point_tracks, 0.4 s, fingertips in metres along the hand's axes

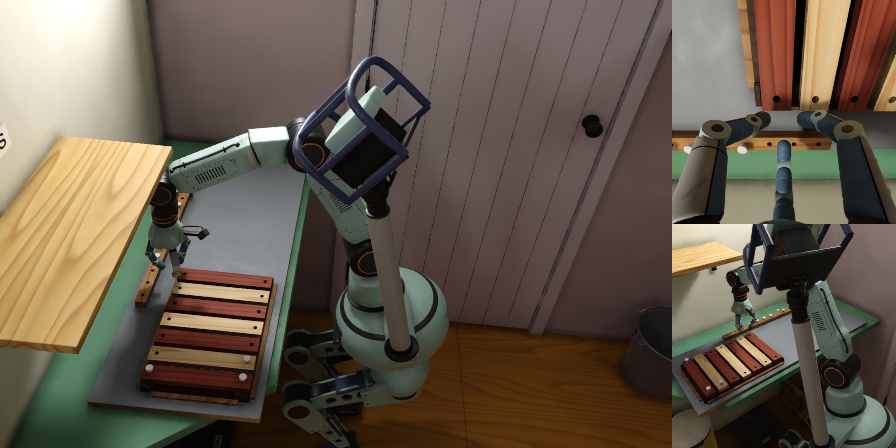R -416 106 1636, -5 76 64, -55 51 -66, 36, tips 0 -26 147, 22 13 147, -22 13 146. Base. Camera 1262, 6 -76 -65
0: (165.8, 228.7, 1.559)
1: (179.1, 258.5, 1.654)
2: (163.3, 270.7, 1.617)
3 thumb: (0.000, -0.026, 0.147)
4 index: (0.022, 0.013, 0.147)
5 middle: (-0.022, 0.013, 0.146)
base: (0.000, 0.000, 0.000)

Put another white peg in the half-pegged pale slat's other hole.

0: (150.4, 213.2, 1.607)
1: (163.7, 242.5, 1.704)
2: (148.0, 254.2, 1.667)
3 thumb: (0.000, -0.027, 0.147)
4 index: (0.023, 0.013, 0.147)
5 middle: (-0.023, 0.013, 0.146)
